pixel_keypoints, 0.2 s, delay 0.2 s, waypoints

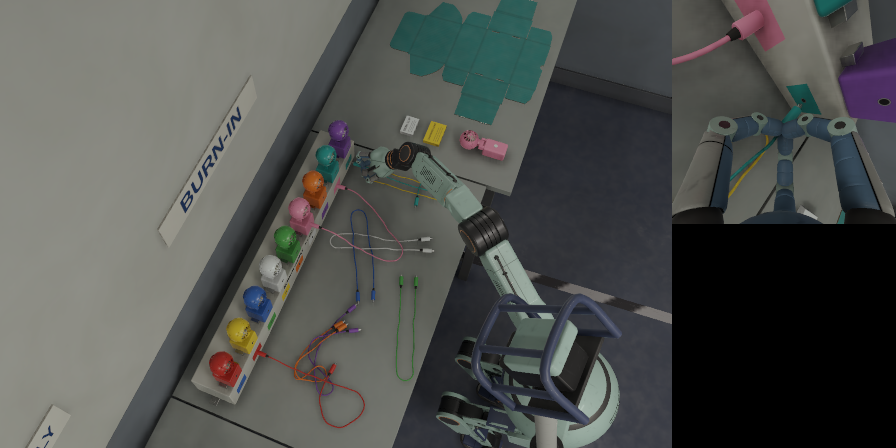R 85 -188 2171, -58 5 82, 3 -100 8, 1, tips 0 -9 133, 5 3 131, -7 6 134. Base. Camera 1868, -4 -47 -88

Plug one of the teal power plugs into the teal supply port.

R546403504523413504523407503t500508494i493496495m510492491 B500500500
